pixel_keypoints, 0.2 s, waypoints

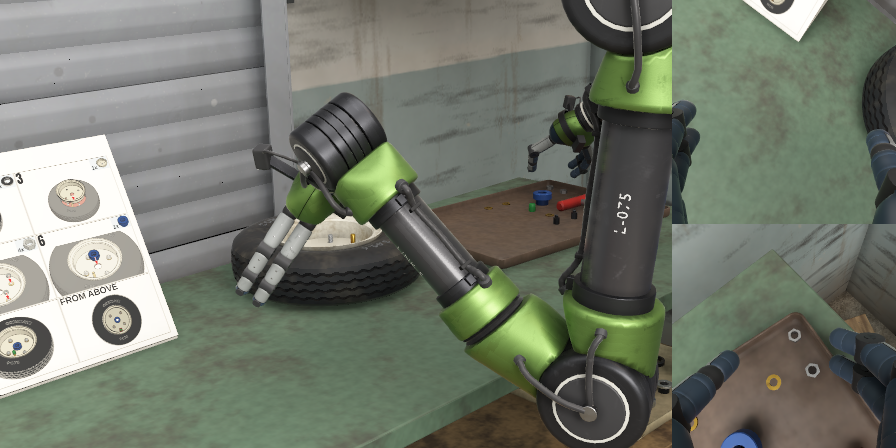R 439 -116 1865, -15 56 81, 99 3 16, 70, tips 0 -44 146, 12 43 147, -12 43 147. L -66 39 1108, -42 69 59, 36 -47 81, 126, tips 0 75 146, 12 -74 146, -12 -74 146. Base. Camera 505, -4 -96 -29

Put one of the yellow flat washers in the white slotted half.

R736356500693412500738414500t500500500i500500500m500500500 L485440500t500499500i500500500m500500500
